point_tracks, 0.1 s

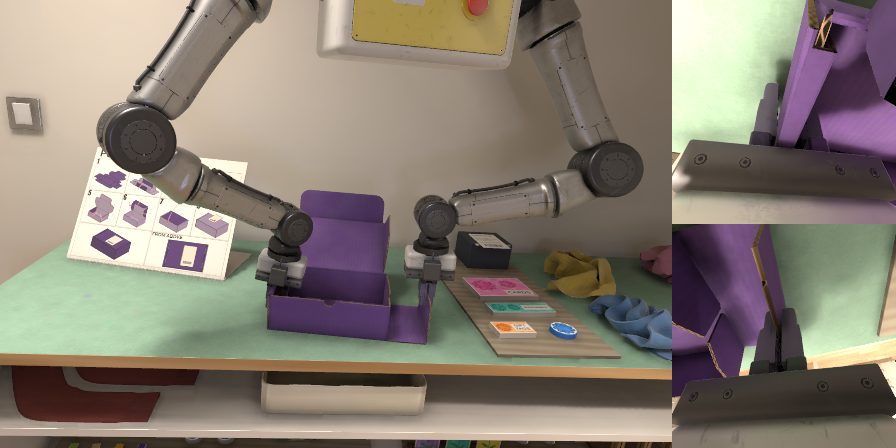R 184 150 932, -4 96 29, 100 6 -5, 2. L -126 161 957, -20 94 29, 98 21 0, 14. Base. Camera 466, 7 -95 -29
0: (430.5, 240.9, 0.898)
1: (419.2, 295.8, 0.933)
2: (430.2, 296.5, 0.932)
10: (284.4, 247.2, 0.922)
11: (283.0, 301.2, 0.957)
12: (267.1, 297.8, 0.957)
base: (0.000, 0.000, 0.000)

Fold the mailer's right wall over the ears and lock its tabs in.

0: (429.6, 238.9, 0.897)
1: (419.9, 294.2, 0.932)
2: (429.8, 294.6, 0.931)
10: (286.1, 249.3, 0.923)
11: (280.2, 302.6, 0.958)
12: (267.9, 299.4, 0.957)
